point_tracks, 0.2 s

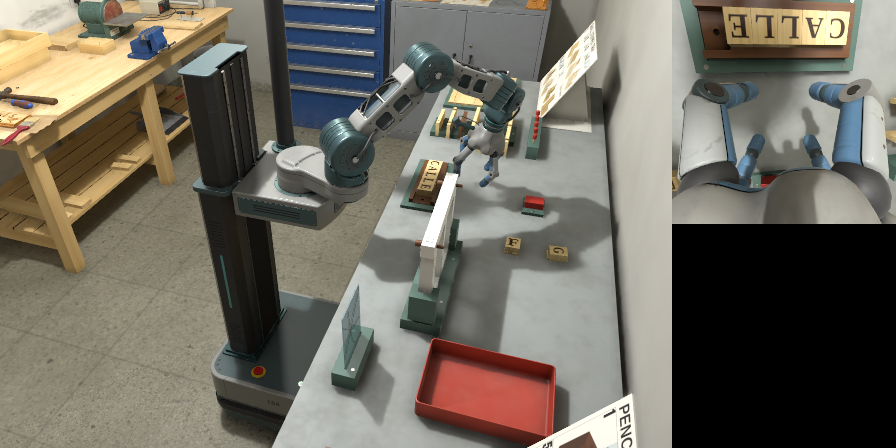R 403 -160 1665, -16 67 73, 90 -21 39, 92, tips 0 -56 157, 56 0 157, 0 56 157, -55 0 157. Base. Camera 1758, -3 -80 -60
0: (486.5, 136.6, 1.578)
1: (456.6, 171.8, 1.643)
2: (487.1, 165.2, 1.687)
3: (0.000, -0.056, 0.157)
4: (0.056, 0.000, 0.157)
5: (0.000, 0.056, 0.157)
6: (-0.055, 0.000, 0.157)
base: (0.000, 0.000, 0.000)

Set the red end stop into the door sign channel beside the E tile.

0: (504.6, 140.2, 1.557)
1: (477.4, 177.0, 1.630)
2: (508.9, 166.4, 1.666)
6: (-0.056, 0.000, 0.157)
